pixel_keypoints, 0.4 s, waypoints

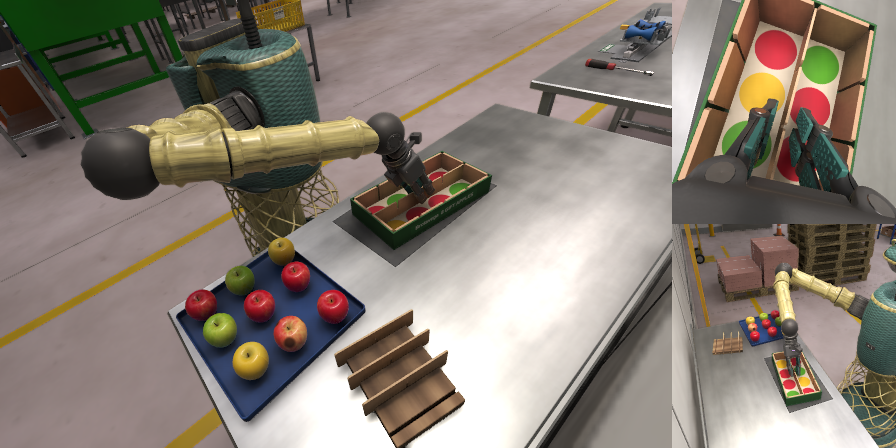R 219 -89 879, 51 44 74, 54 51 -67, 27. Camera 599, -14 -73 -67

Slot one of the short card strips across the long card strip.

R566406495
